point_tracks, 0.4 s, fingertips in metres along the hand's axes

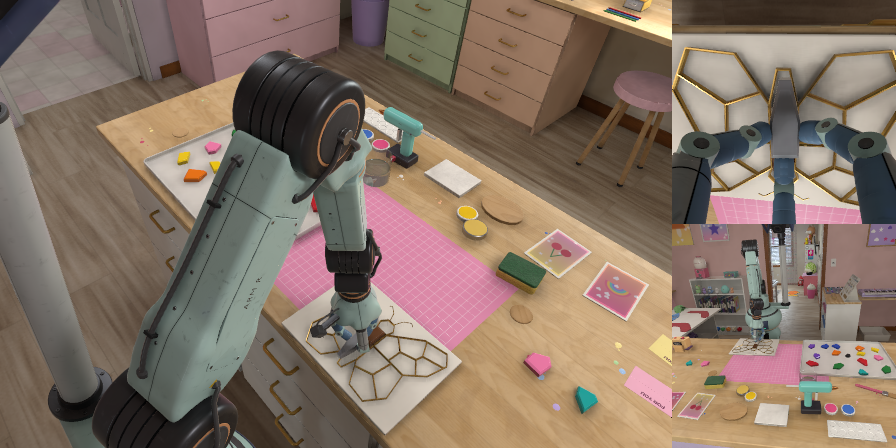R 45 225 959, 8 72 69, -20 -66 72, 24, tips 0 -19 146, 18 11 146, -17 10 146. Base. Camera 891, 2 -70 -71
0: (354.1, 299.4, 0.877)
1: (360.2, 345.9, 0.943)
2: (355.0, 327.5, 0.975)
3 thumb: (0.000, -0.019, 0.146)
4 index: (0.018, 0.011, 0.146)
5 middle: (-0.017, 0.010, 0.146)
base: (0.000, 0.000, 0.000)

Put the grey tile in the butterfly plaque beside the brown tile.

0: (355.8, 301.7, 0.880)
1: (360.2, 345.0, 0.952)
2: (356.8, 332.7, 0.973)
3 thumb: (0.000, -0.012, 0.143)
4 index: (0.009, 0.004, 0.142)
5 middle: (-0.009, 0.006, 0.142)
